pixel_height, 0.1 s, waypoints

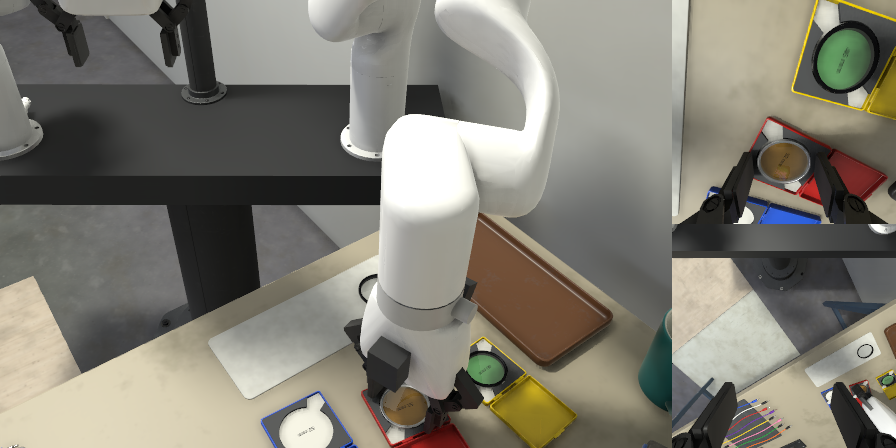R -226 340 657, 0 100 0, 100 0 0, 89. L 74 598 400, 0 100 0, 80 0 -60, 63. Camera 626, 0 67 74, 100 0 0

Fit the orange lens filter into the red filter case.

L406387038501501500500
